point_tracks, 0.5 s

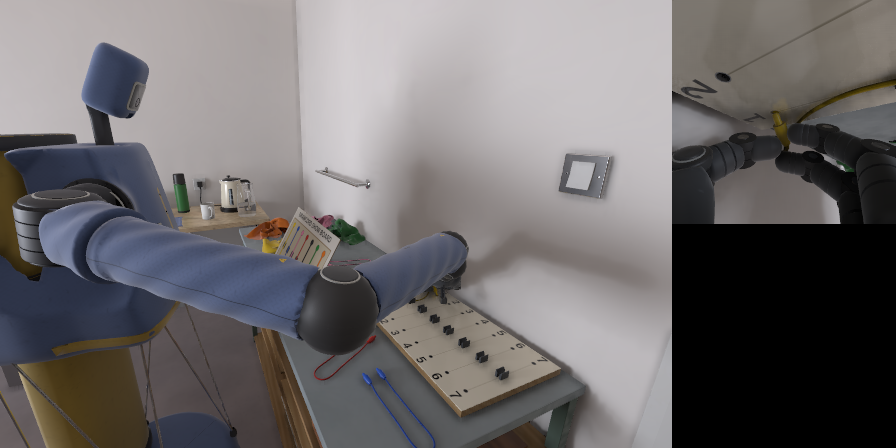R 335 211 1081, 11 39 91, -98 -9 16, 0, tips 0 -14 158, 15 12 160, -15 2 159. Base. Camera 566, -1 -96 -29
0: (439.7, 276.2, 0.972)
1: (436.0, 285.0, 1.079)
2: (429.9, 284.2, 1.083)
3: (0.000, -0.014, 0.158)
4: (0.015, 0.012, 0.160)
5: (-0.015, 0.002, 0.159)
base: (0.000, 0.000, 0.000)

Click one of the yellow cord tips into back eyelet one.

0: (441.4, 278.6, 0.962)
1: (437.6, 287.0, 1.070)
2: (431.5, 286.5, 1.073)
3: (0.000, -0.012, 0.158)
4: (0.015, 0.010, 0.159)
